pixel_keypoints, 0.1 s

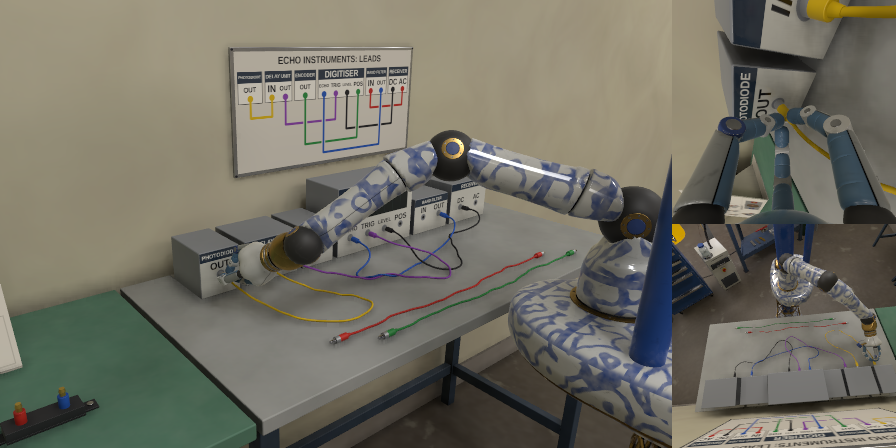R -232 111 1238, -68 28 68, 13 96 -26, 8, tips 0 -8 143, 14 5 145, -13 4 145. Base. Camera 1435, 2 -95 -33

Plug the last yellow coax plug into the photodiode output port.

R434540483398548481401574480t500492501i505503500m495504500 B500500500
